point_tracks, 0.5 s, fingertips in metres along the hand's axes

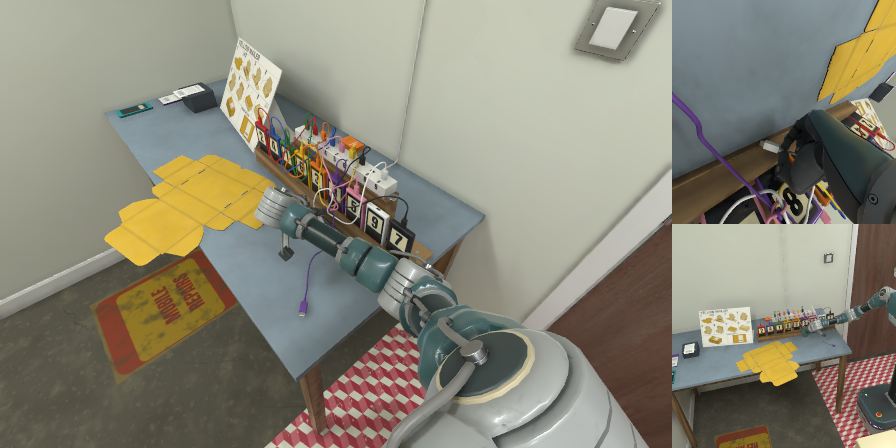R -43 -31 846, 76 -8 64, -64 3 76, 0, tips 17 37 106, 19 52 108, 7 45 63, -10 43 56, -22 42 51. Base. Head -41 46. Camera 1444, 0 -69 -72
0: (281.2, 214.5, 0.769)
1: (321.5, 211.5, 0.838)
2: (317.1, 211.9, 0.853)
3 thumb: (0.017, 0.037, 0.106)
4 index: (0.019, 0.052, 0.108)
5 middle: (0.007, 0.045, 0.063)
6 ring: (-0.010, 0.043, 0.056)
7 little: (-0.022, 0.042, 0.051)
base: (0.000, 0.000, 0.000)
head: (-0.719, 0.806)

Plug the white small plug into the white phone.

0: (277.8, 204.5, 0.704)
1: (325.0, 211.1, 0.759)
2: (321.7, 207.6, 0.774)
3 thumb: (0.019, 0.047, 0.101)
4 index: (0.021, 0.043, 0.102)
5 middle: (0.007, 0.044, 0.063)
7 little: (-0.022, 0.042, 0.050)
